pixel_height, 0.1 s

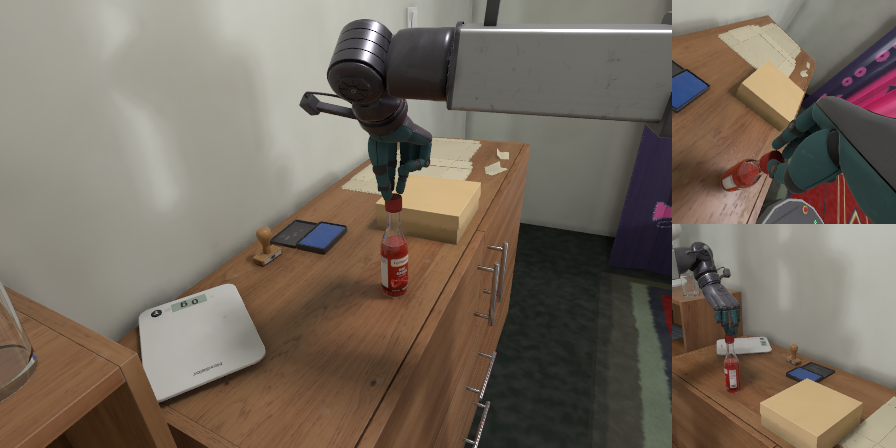R 66 256 598, -1 100 1, 50 0 87, 11, tips 17 34 122, 24 61 123, 6 58 122, -9 31 78, -19 32 70. Camera 457, -4 46 89, 100 9 0

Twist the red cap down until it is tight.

R391196186499508500508t504499501i500501500m500515506r500499499l500500500
